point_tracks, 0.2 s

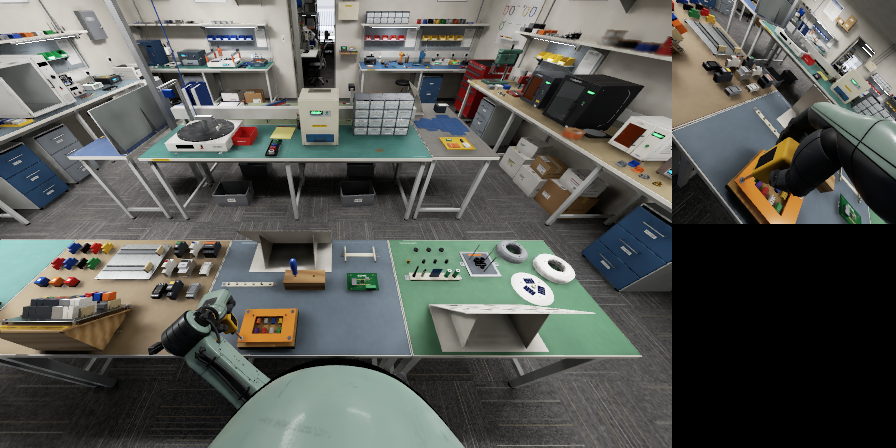R -364 305 726, 3 67 74, -28 -70 65, 36, tips 19 27 149, 31 81 150, 8 82 150, -13 52 67. Base. Head 0 45. Camera 983, 0 -71 -71
0: (205.9, 301.8, 0.638)
1: (222.4, 325.8, 0.708)
2: (223.2, 308.9, 0.744)
3: (0.019, 0.027, 0.149)
4: (0.031, 0.081, 0.150)
5: (0.008, 0.082, 0.150)
6: (-0.013, 0.052, 0.067)
base: (0.000, 0.000, 0.000)
head: (0.001, 0.785)

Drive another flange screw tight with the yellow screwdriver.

0: (206.0, 301.9, 0.638)
1: (222.7, 323.5, 0.713)
2: (223.3, 311.2, 0.740)
3: (0.020, 0.054, 0.141)
4: (0.029, 0.067, 0.146)
5: (0.007, 0.069, 0.145)
head: (0.001, 0.787)
